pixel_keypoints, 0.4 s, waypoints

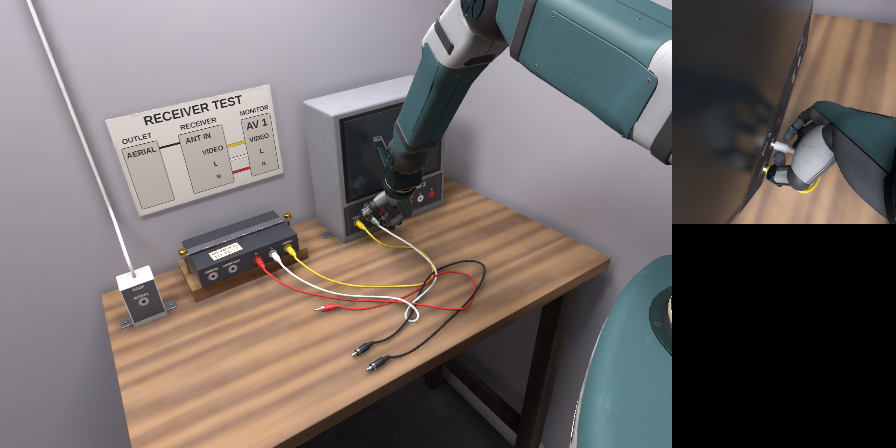R 79 -1 1014, -65 51 57, 75 29 60, 12, tips 18 28 107, 17 66 107, 6 43 72. Camera 568, -8 -85 -52

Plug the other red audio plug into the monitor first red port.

R586444468540488473548493470t500500500i500500500m500500502
